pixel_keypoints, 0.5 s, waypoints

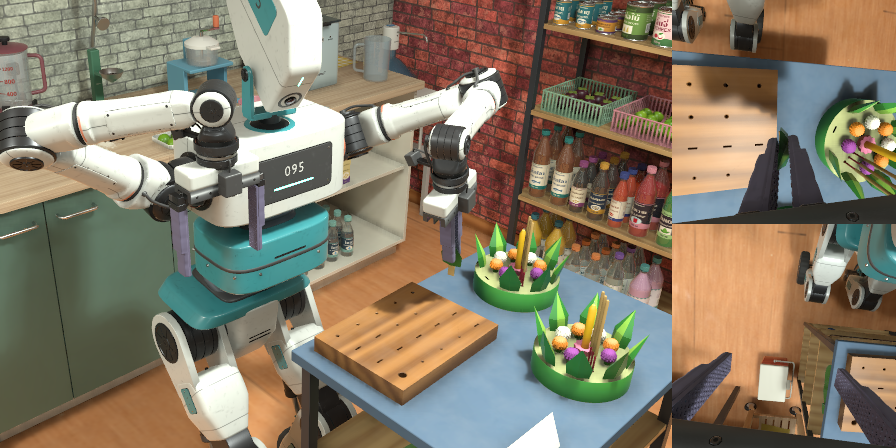R -189 50 1297, -3 89 46, 75 -29 60, 128. L 228 56 1556, 11 78 62, 56 -57 61, 12. Base. Camera 1752, 3 -89 -46

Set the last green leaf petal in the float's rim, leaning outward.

R382445500346565500421523500 L643454560653524546645529556 B500500500
